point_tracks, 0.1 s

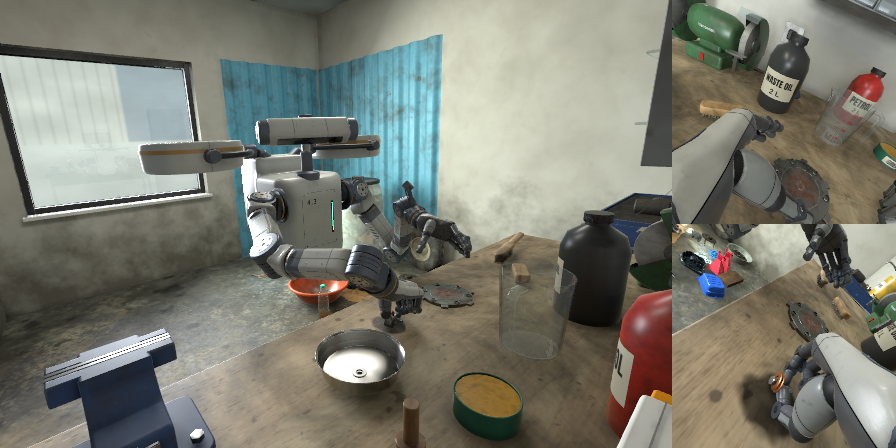R 136 214 749, 14 93 35, 66 -35 66, 0, tips 18 37 106, 19 52 107, 6 45 63, -10 42 56, -22 42 51. L 280 65 901, -17 70 -70, -96 6 28, 96, tips 15 12 123, 21 -106 124, 4 -106 125, -13 -107 122, -28 -104 102. Camera 393, -4 -97 -24
0: (392.7, 273.0, 0.707)
1: (394.9, 323.8, 0.742)
2: (399.9, 318.8, 0.755)
3: (0.018, 0.037, 0.106)
4: (0.019, 0.052, 0.107)
5: (0.006, 0.045, 0.063)
6: (-0.010, 0.042, 0.056)
7: (-0.022, 0.042, 0.051)
10: (439.8, 216.5, 0.984)
11: (419.2, 248.6, 0.917)
12: (465.5, 247.1, 0.884)
13: (0.015, 0.012, 0.123)
14: (0.021, -0.106, 0.124)
15: (0.004, -0.106, 0.125)
16: (-0.013, -0.107, 0.122)
17: (-0.028, -0.104, 0.102)

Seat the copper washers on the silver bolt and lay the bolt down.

0: (392.4, 273.6, 0.707)
1: (394.6, 324.4, 0.742)
2: (399.7, 319.3, 0.756)
3: (0.018, 0.040, 0.104)
4: (0.019, 0.049, 0.105)
6: (-0.010, 0.042, 0.057)
7: (-0.022, 0.042, 0.050)
